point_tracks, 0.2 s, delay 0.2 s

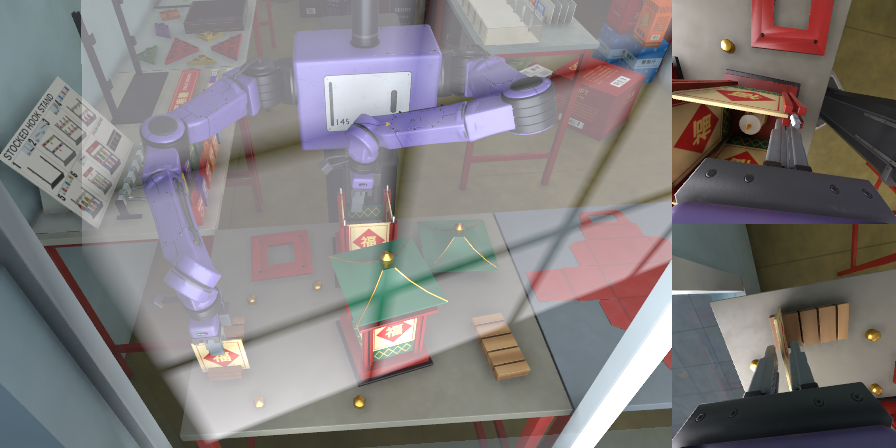R -239 241 1007, 4 72 70, -7 -69 72, 20. L 50 -44 1239, -8 72 69, -6 -69 72, 2. Base. Camera 971, -4 -72 -69
0: (203.2, 307.0, 0.923)
1: (215.4, 351.4, 0.993)
2: (217.3, 334.3, 1.021)
10: (360.6, 166.4, 1.156)
11: (354.9, 202.2, 1.247)
12: (355.6, 208.1, 1.231)
base: (0.000, 0.000, 0.000)

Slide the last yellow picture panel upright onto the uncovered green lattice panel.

0: (203.4, 307.2, 0.924)
1: (216.0, 347.6, 1.000)
2: (217.0, 338.6, 1.015)
10: (361.1, 187.3, 1.201)
11: (355.4, 220.7, 1.290)
12: (356.0, 226.1, 1.276)
